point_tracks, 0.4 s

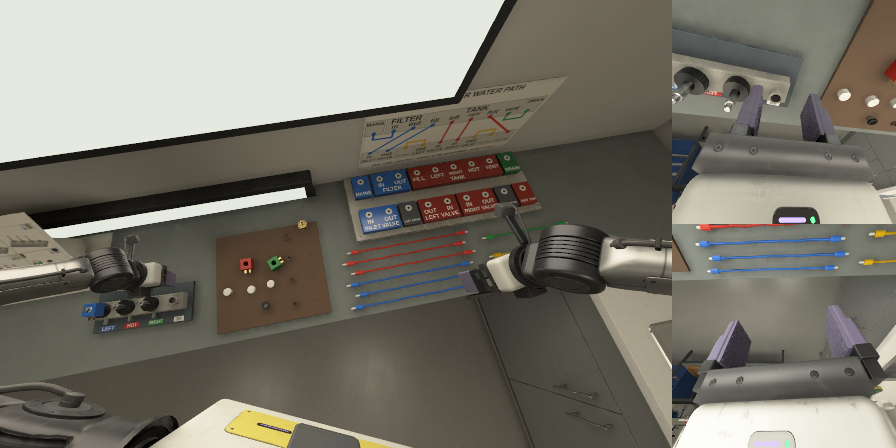R 307 97 504, -4 29 96, 94 -30 13, 94. L -485 160 700, 0 36 93, 99 -15 6, 48. Base. Head 12 69. Camera 837, 0 -36 -93
0: (537.2, 263.4, 0.390)
1: (463.8, 281.4, 0.497)
2: (513.3, 262.5, 0.512)
10: (126.3, 273.3, 0.588)
11: (172.2, 278.7, 0.702)
12: (146.8, 282.9, 0.698)
base: (0.000, 0.000, 0.000)
head: (0.211, 1.199)

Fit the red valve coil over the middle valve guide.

0: (537.3, 263.3, 0.390)
1: (463.9, 281.4, 0.497)
2: (513.3, 262.5, 0.512)
10: (183.9, 258.1, 0.620)
11: (218.9, 265.5, 0.734)
12: (194.8, 269.7, 0.729)
